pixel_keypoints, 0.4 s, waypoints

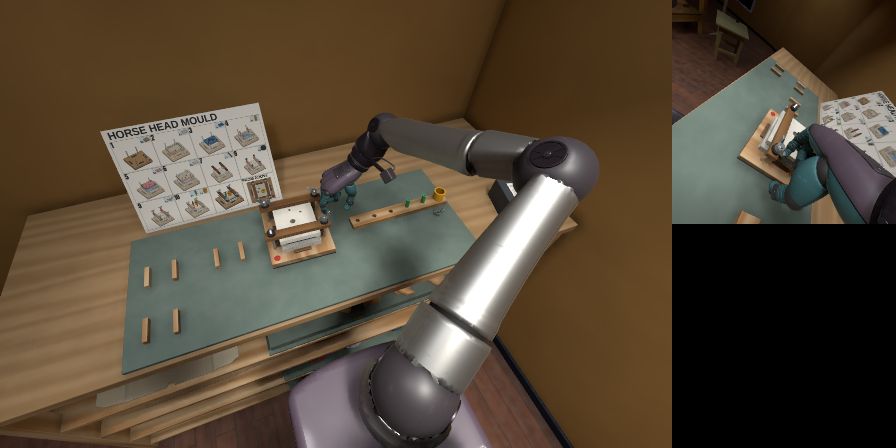R 4 -42 818, 0 62 78, -96 23 -18, 24, tips 15 21 124, 13 78 125, 6 43 74, -10 40 66, -21 39 60. Base. Camera 751, 0 -62 -78

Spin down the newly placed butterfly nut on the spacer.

R500438476506485477492490479t500500500i502490500m500500500r500500500l499500500 B500500500
